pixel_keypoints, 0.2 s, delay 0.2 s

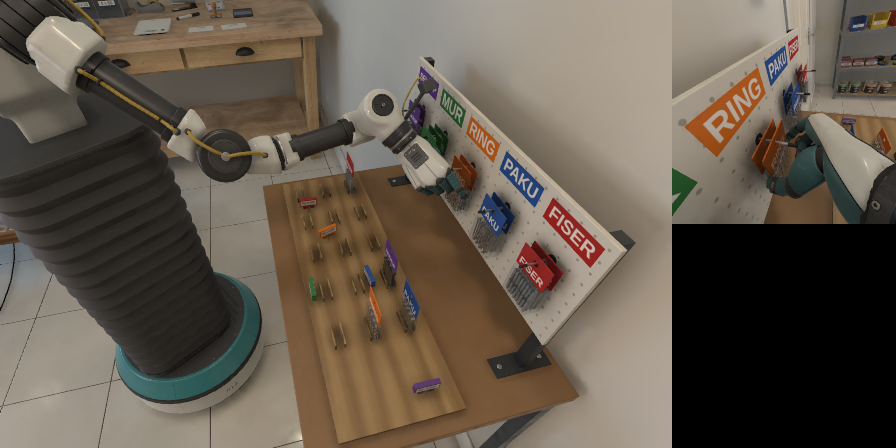R 250 -84 760, 69 38 62, 23 69 -69, 40, tips 15 10 124, 15 84 125, 6 45 63, -10 43 56, -22 42 51. Base. Camera 716, -1 -70 -71

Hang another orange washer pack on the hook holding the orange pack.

R585397500608422508626457490t500484500i500515500m500500506r500496504l501498505 B500500500
